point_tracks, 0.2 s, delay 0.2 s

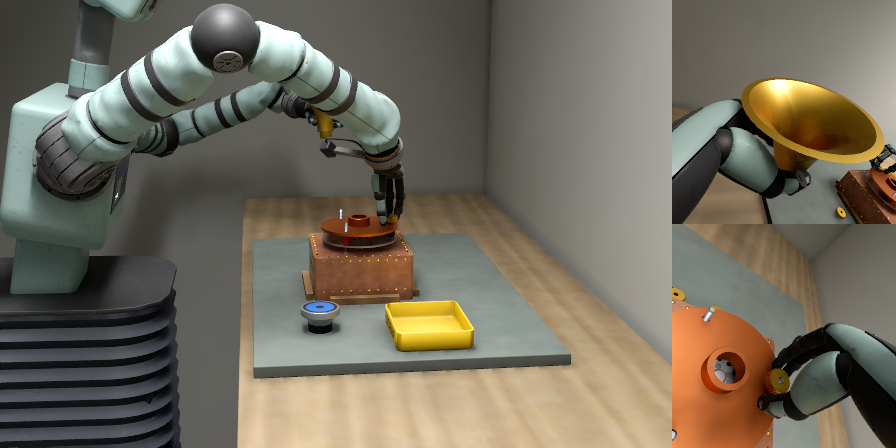R 86 -14 1597, 1 97 24, 41 -22 88, 28, tips 13 19 105, 20 59 105, 5 60 106. L -22 -211 1980, 9 53 -84, -100 3 -8, 28, tips 13 -18 104, 20 -58 105, 5 -60 105. Base. Camera 1363, -1 -97 -25
0: (387.1, 143.3, 1.569)
1: (381.6, 217.8, 1.576)
2: (392.0, 211.6, 1.619)
3: (0.013, 0.019, 0.105)
4: (0.020, 0.059, 0.105)
5: (0.005, 0.060, 0.106)
10: (320.1, 96.2, 2.081)
11: (312.9, 120.9, 1.978)
12: (336.0, 120.3, 1.982)
13: (0.013, -0.018, 0.104)
14: (0.020, -0.058, 0.105)
15: (0.005, -0.060, 0.105)
base: (0.000, 0.000, 0.000)

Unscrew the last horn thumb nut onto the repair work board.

0: (387.9, 144.0, 1.568)
1: (386.5, 217.5, 1.582)
2: (389.1, 213.3, 1.611)
3: (0.014, 0.033, 0.101)
4: (0.019, 0.052, 0.104)
5: (0.005, 0.052, 0.103)
10: (320.6, 96.0, 2.080)
11: (317.0, 120.8, 1.978)
12: (332.9, 120.4, 1.981)
13: (0.015, -0.032, 0.101)
14: (0.020, -0.051, 0.104)
15: (0.005, -0.054, 0.103)
